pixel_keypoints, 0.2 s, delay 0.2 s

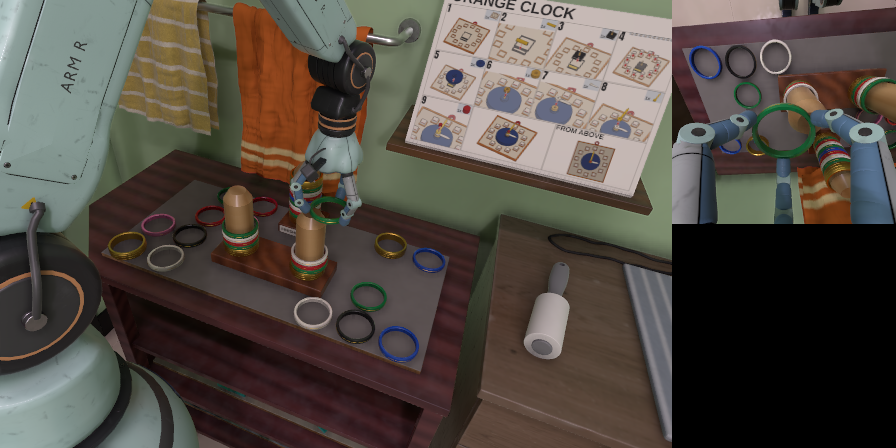R -10 -33 757, -8 78 62, -57 -54 62, 68, tips 0 -42 146, 37 20 146, -36 20 146. Base. Camera 1411, 8 -78 -62

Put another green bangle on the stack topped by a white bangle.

R479375514487480519465449506t500508498i489494497m511494497
